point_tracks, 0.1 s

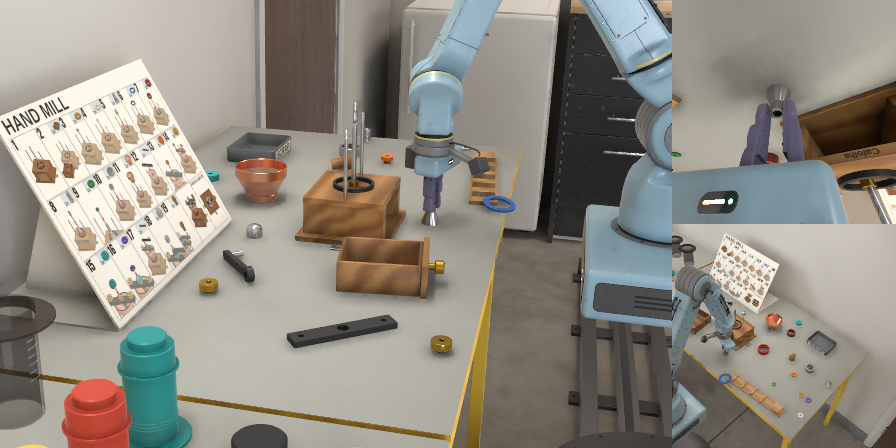R 157 -34 1580, -1 94 35, -50 30 -82, 14. Base. Camera 1312, 2 -94 -35
0: (432.9, 132.5, 1.538)
1: (433.5, 199.5, 1.594)
2: (425.0, 205.2, 1.566)
base: (0.000, 0.000, 0.000)

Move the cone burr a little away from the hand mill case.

0: (433.4, 128.1, 1.536)
1: (432.3, 196.4, 1.587)
2: (427.2, 199.8, 1.570)
